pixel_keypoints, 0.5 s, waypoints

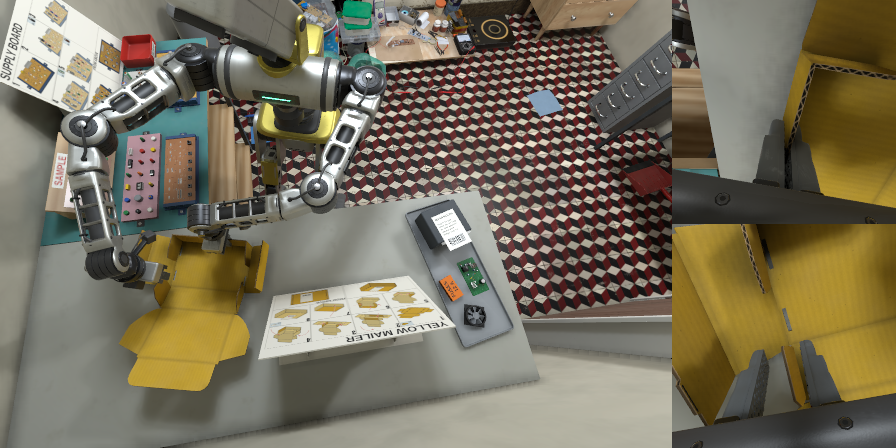R -496 143 837, -5 29 96, 99 15 1, 30. L -331 55 916, -4 32 95, -8 94 -32, 2. Base. Camera 935, 3 -32 -95

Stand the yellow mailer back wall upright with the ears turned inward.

R289566461303582461330572471 L380510516393530516394524512 B500500500
